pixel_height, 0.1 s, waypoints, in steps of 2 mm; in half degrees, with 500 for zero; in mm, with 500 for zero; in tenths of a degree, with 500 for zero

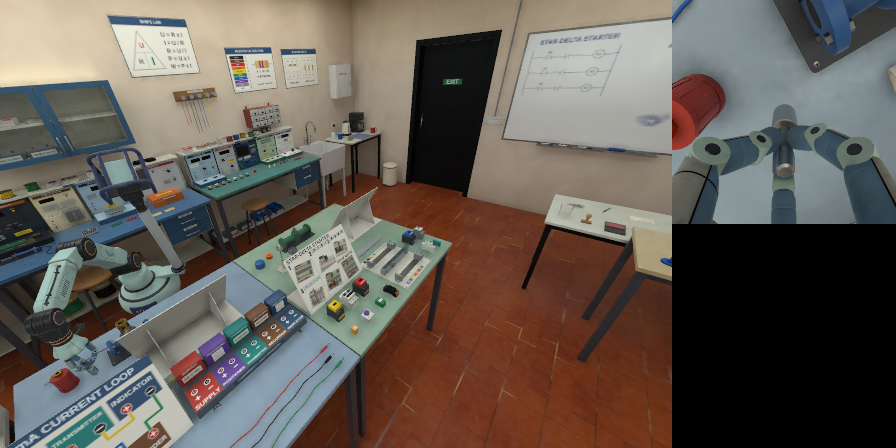R -1040 932 595, 0 100 0, 98 0 -22, 5, tips 0 -10 146, 10 5 146, -10 5 146. Base. Camera 1894, -3 52 86, 100 7 0

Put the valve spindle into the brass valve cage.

R081345521500500500518t500524484i471483475m531483474 B500500500
